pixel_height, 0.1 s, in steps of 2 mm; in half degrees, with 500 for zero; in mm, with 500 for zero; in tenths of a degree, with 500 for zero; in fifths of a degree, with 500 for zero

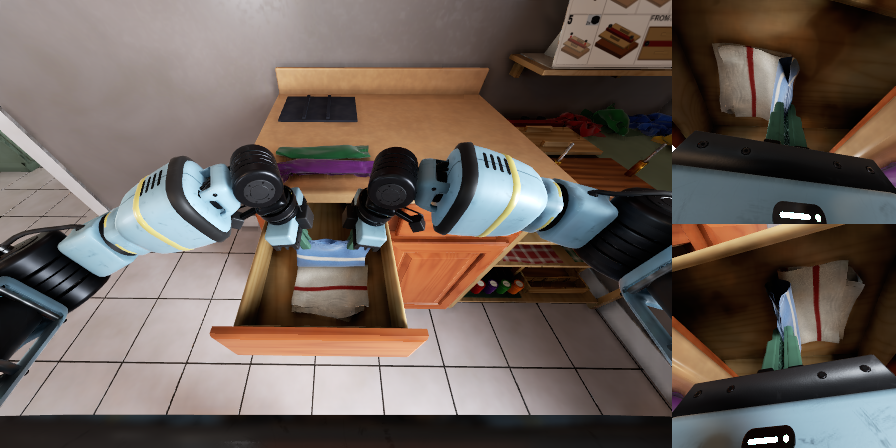R 37 408 303, -24 96 14, 0 14 -99, 3. L -68 402 300, 24 96 14, 6 -15 99, 3. Base. Head 0 49. Camera 1256, 0 75 66, 100 0 0

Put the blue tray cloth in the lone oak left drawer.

R352244423500500500497 L305244425501500500502 B500500500 E501500
